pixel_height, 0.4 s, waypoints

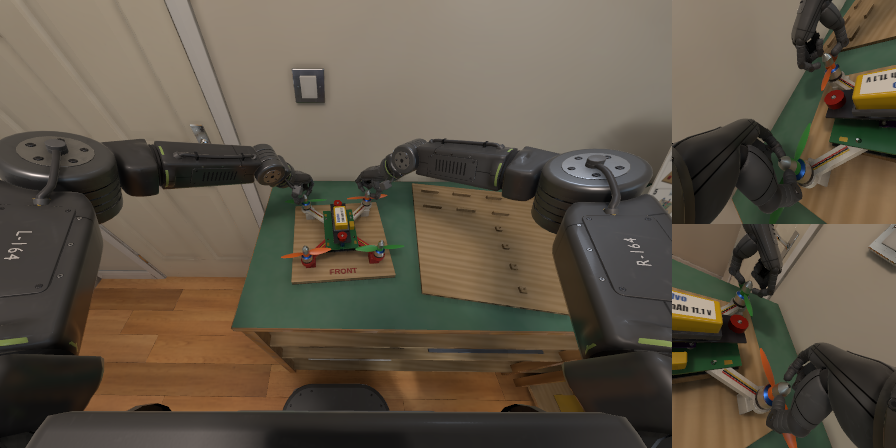R 98 474 515, 0 100 0, -70 0 71, 12, tips 14 22 90, 14 57 92, 6 36 62, -8 34 55, -18 33 50. L -96 475 498, 1 100 0, -51 0 -86, 9, tips 16 -23 90, 15 -52 92, 5 -37 53, -8 -35 48, -19 -34 44. Base. Head 0 50. Camera 565, 0 77 64, 100 0 0

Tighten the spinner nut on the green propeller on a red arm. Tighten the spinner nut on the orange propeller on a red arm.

R367194091t500499500i500500500m500501499l500500500 L304197091500500500504t499501500i500495500m500500505r500502503l501501503 B500500500
